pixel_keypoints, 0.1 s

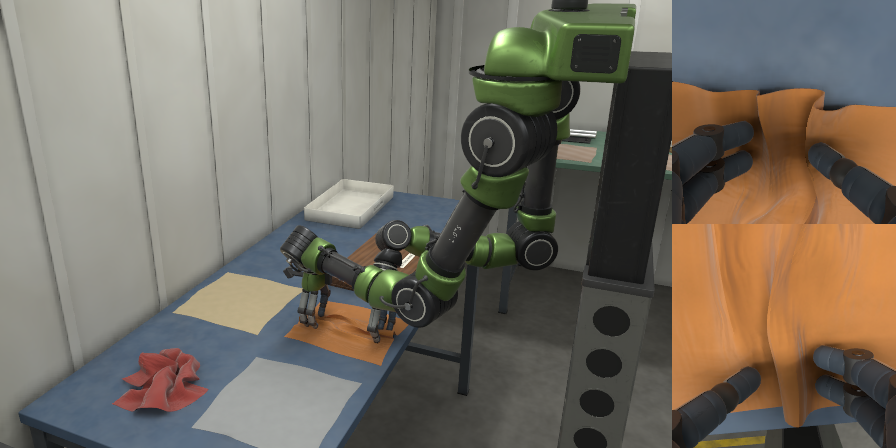R 108 263 1511, 1 92 38, 43 -35 83, 37, tips 0 -25 143, 12 29 145, -12 29 145. L -50 236 1584, 1 93 37, 43 -33 84, 38, tips 0 26 143, 12 -30 145, -12 -29 145. Base. Camera 1690, -1 -93 -38

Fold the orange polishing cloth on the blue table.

R544595500539668502547652498t500491502i500504501m500504501 L479574500483632494476641506t500489497i500512498m500512498 B500500500
